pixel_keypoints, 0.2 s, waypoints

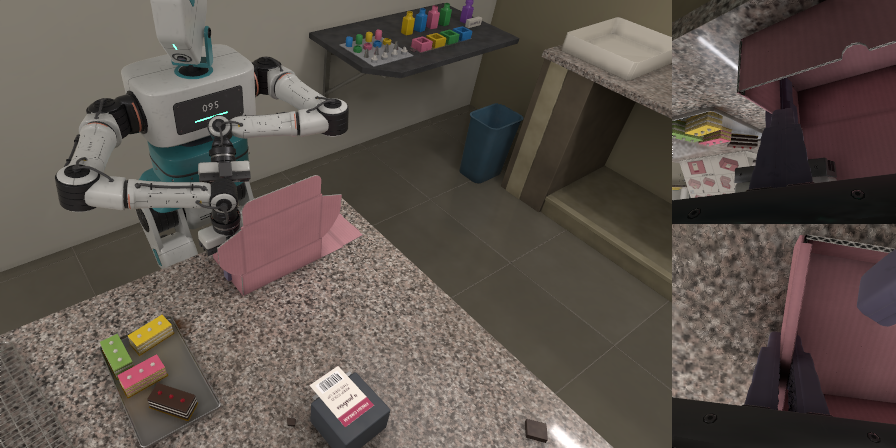R -270 128 1357, -6 74 67, 80 -36 48, 8. L -276 6 1359, 11 99 -9, 96 -8 28, 0. Base. Camera 1044, 6 -74 -67

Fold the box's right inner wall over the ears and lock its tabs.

R392522500391574502399570499 L381445499389512494378513493 B500500500
